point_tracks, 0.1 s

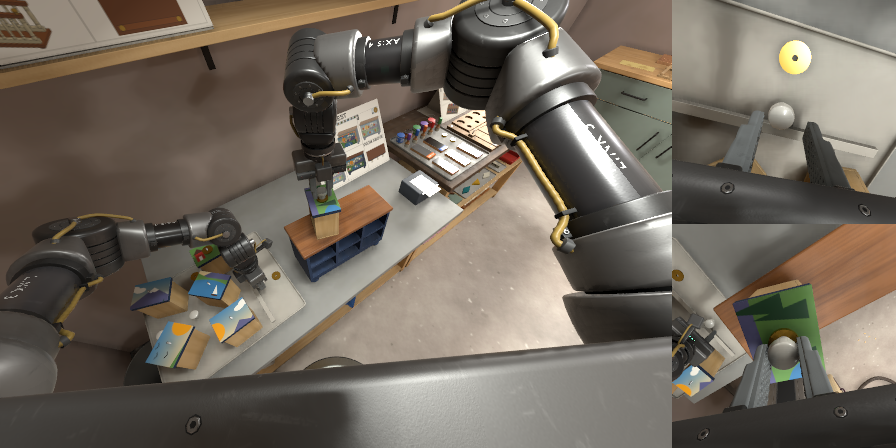R -36 -81 587, 0 59 81, 96 -23 16, 26. L -260 192 778, 0 59 81, 65 61 -45, 40. Base. Camera 795, 0 -59 -81
0: (317.8, 151.4, 0.490)
1: (311.8, 192.9, 0.583)
2: (329.5, 189.2, 0.591)
10: (246.5, 263.9, 0.682)
11: (262.1, 286.6, 0.765)
12: (253.1, 273.7, 0.792)
base: (0.000, 0.000, 0.000)

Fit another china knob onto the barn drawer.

0: (317.9, 152.5, 0.493)
1: (316.8, 192.6, 0.588)
2: (324.6, 191.0, 0.592)
10: (246.6, 263.7, 0.682)
11: (262.1, 286.4, 0.765)
12: (253.2, 273.5, 0.792)
